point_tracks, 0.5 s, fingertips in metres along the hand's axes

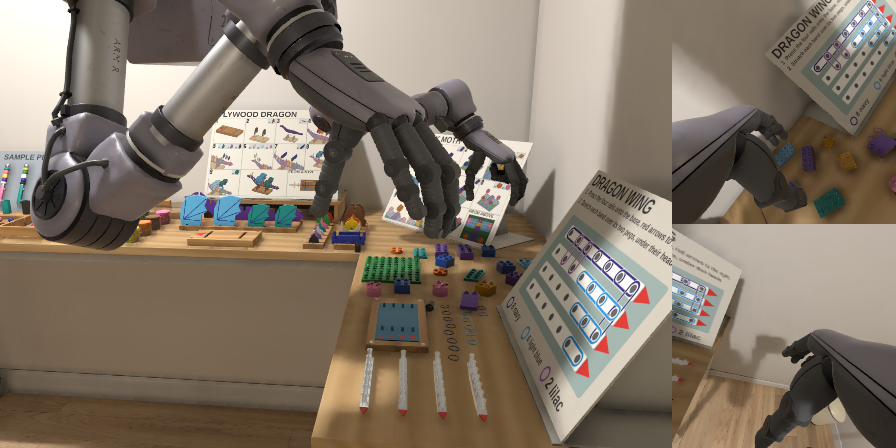R 37 -11 477, 1 97 24, 88 11 -47, 96, tips 15 -12 123, 26 105 124, 5 106 125, -16 106 122, -40 102 103. L 323 -57 1142, 1 97 25, -87 -11 47, 73, tips 15 -3 124, 25 -91 125, 5 -91 125, -11 -40 66, -27 -38 59. Base. Camera 414, -1 -97 -25
0: (379.2, 65.9, 0.448)
1: (319.8, 204.0, 0.504)
2: (442.9, 216.9, 0.450)
3 thumb: (0.015, -0.012, 0.123)
4 index: (0.026, 0.105, 0.124)
5 middle: (0.005, 0.106, 0.125)
6 ring: (-0.016, 0.106, 0.122)
7 little: (-0.040, 0.102, 0.103)
10: (494.7, 137.2, 1.112)
11: (468.7, 193.6, 1.164)
12: (514.0, 197.7, 1.119)
13 thumb: (0.015, -0.003, 0.124)
14 index: (0.025, -0.091, 0.125)
15 middle: (0.005, -0.091, 0.125)
16 ring: (-0.011, -0.040, 0.066)
17 little: (-0.027, -0.038, 0.059)
base: (0.000, 0.000, 0.000)

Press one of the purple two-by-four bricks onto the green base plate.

0: (379.3, 65.9, 0.448)
1: (319.8, 204.0, 0.504)
2: (443.0, 217.0, 0.450)
10: (521.4, 184.0, 1.112)
11: (497.0, 237.0, 1.175)
12: (538.3, 245.9, 1.108)
14 index: (0.024, -0.091, 0.125)
16 ring: (-0.011, -0.041, 0.066)
